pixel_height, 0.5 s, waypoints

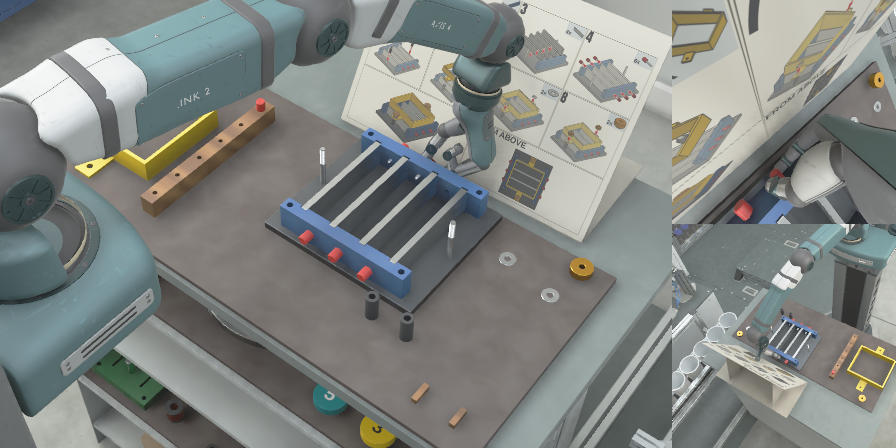R 139 1035 1050, -65 73 19, 58 64 -50, 2, tips 15 34 124, 16 57 125, 7 45 64. Base. Camera 1079, 0 74 67, 100 0 0

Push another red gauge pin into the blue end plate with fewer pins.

R433164043499500500508t500494500i499506500m500500500 B500499500
